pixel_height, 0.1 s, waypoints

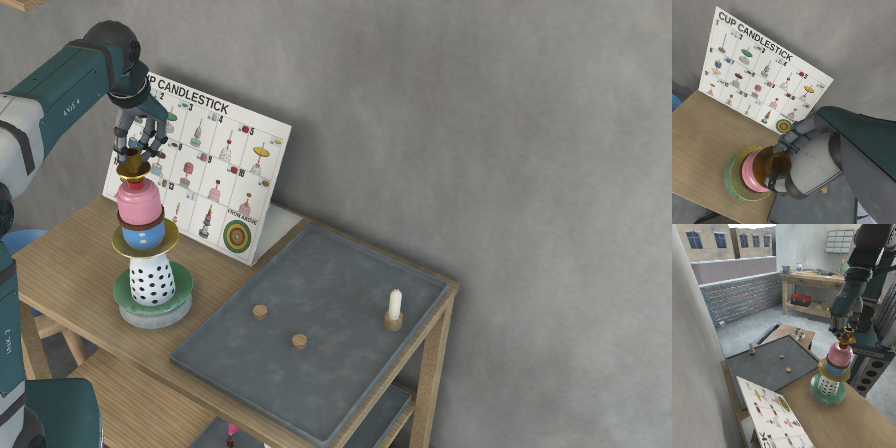R -319 768 1097, -34 93 -14, 60 33 73, 25, tips 14 27 124, 24 66 124, 7 68 125. Base. Camera 1121, 2 64 77, 100 -3 0

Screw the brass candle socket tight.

R132154353514542513485t501502500i500499500m500498500 B500500500
